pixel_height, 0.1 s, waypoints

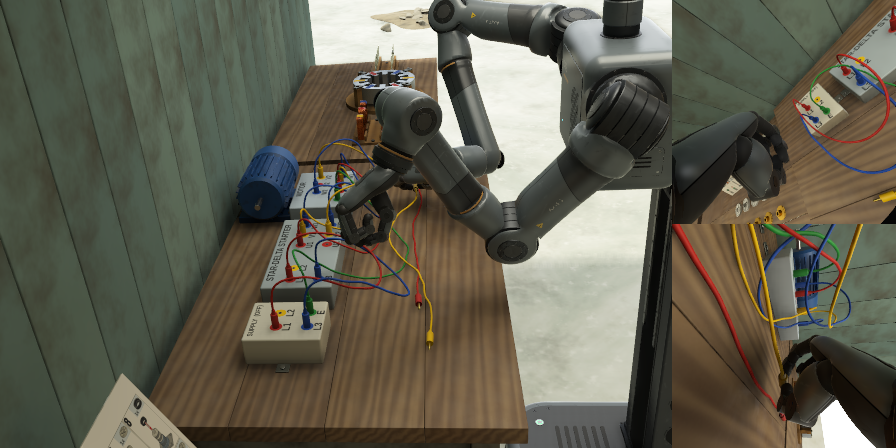R 122 783 1637, 7 68 73, -94 -21 28, 0, tips 16 40 107, 25 62 108, 6 45 63, -14 42 56. L -2 592 1024, 12 96 -27, 99 -12 4, 0, tips 13 -46 103, 24 -47 105, 6 -44 69, -13 -41 61. Base. Camera 814, -5 47 88, 100 10 0

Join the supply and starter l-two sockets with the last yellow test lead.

R421191016505492500500t506522485i498480487m500500500r500499501 L371248222500500500501t503496498i499504497m500500497r500499497 B500500500
